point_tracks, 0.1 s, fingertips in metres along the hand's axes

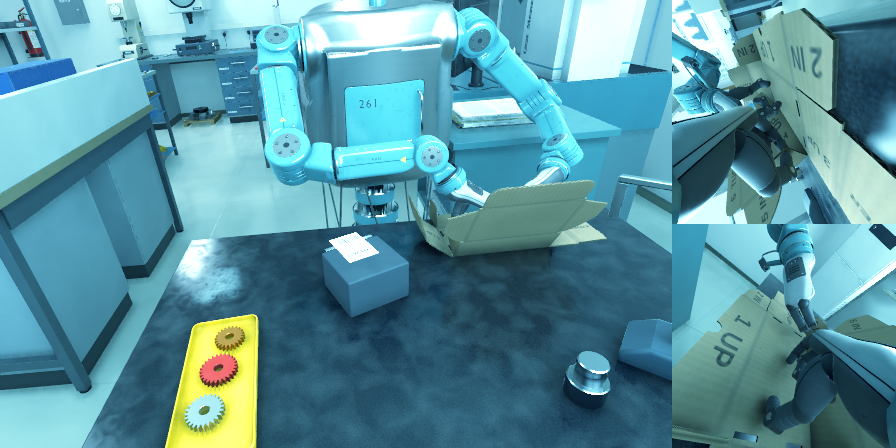R 307 25 882, 9 87 48, 97 2 -22, 38, tips 15 11 112, 15 85 114, 6 43 75. L 437 8 836, 7 82 -57, 100 -9 0, 0, tips 17 -37 107, 19 -51 108, 7 -44 63. Base. Camera 477, -8 -87 -48
0: (479.4, 184.2, 0.825)
1: (461.1, 234.0, 0.889)
2: (488.7, 234.8, 0.876)
3 thumb: (0.015, 0.011, 0.112)
4 index: (0.015, 0.085, 0.114)
5 middle: (0.006, 0.043, 0.075)
10: (525.3, 182.6, 0.904)
11: (549.7, 226.3, 0.836)
12: (540.1, 227.1, 0.836)
13 thumb: (0.017, -0.037, 0.107)
14 index: (0.019, -0.051, 0.108)
15 middle: (0.007, -0.044, 0.063)
base: (0.000, 0.000, 0.000)

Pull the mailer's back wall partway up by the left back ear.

0: (478.4, 190.8, 0.829)
1: (459.2, 239.4, 0.894)
2: (485.2, 241.1, 0.882)
3 thumb: (0.016, 0.012, 0.113)
4 index: (0.015, 0.081, 0.115)
10: (524.8, 185.1, 0.909)
11: (548.6, 229.6, 0.845)
12: (538.9, 230.4, 0.845)
13 thumb: (0.019, -0.051, 0.098)
14 index: (0.022, -0.036, 0.097)
15 middle: (0.007, -0.044, 0.064)
